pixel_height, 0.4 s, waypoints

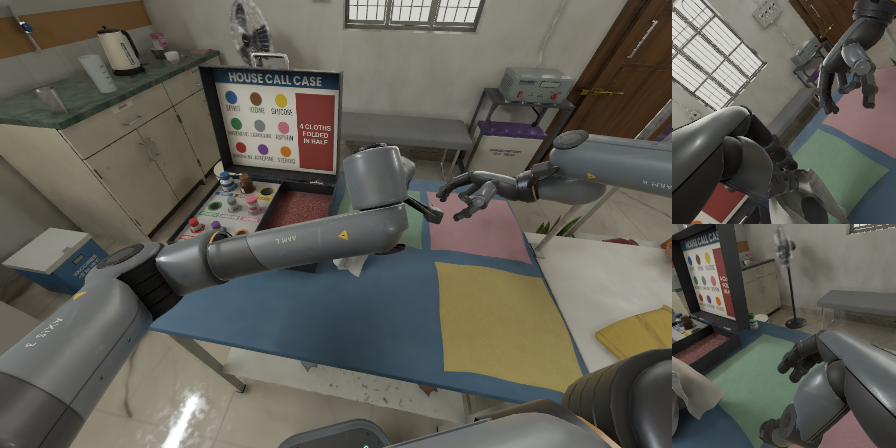R 278 397 450, -70 70 -13, -18 1 98, 58, tips 17 10 123, 27 84 124, 6 84 125, -13 40 67. L 122 337 406, 6 95 32, -45 31 -84, 0, tips 16 -35 125, 24 -52 125, 6 -51 124, -14 -43 56. Base. Head -11 46. Camera 522, 0 72 70, 100 0 0

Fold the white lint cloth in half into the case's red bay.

R450204125500500500501t500500500i500499500m500500500r500500499 L393197185t502478493i499512496m500507496r500500500 B500500500
